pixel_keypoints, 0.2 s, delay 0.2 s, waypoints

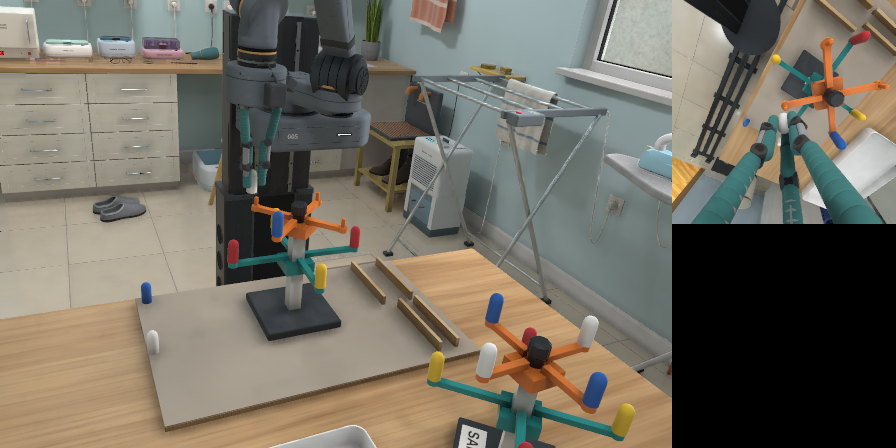R -151 -83 1008, -10 90 41, 98 3 18, 17. Base. Camera 1467, 9 -90 -43

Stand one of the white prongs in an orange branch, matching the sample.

R424329504413427506429427504 B500500500
